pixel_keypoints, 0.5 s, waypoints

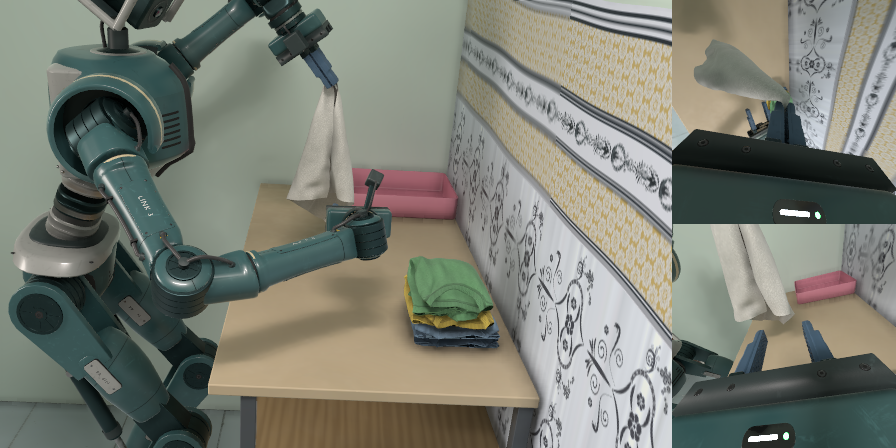R 29 -25 1348, -9 -22 97, 99 3 10, 50. L -12 -275 1366, 57 76 31, 80 -42 -44, 2. Base. Camera 646, 6 -93 -37

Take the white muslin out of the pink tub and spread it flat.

R521498513497472512534473510 L456205500499278499487289501 B500500500
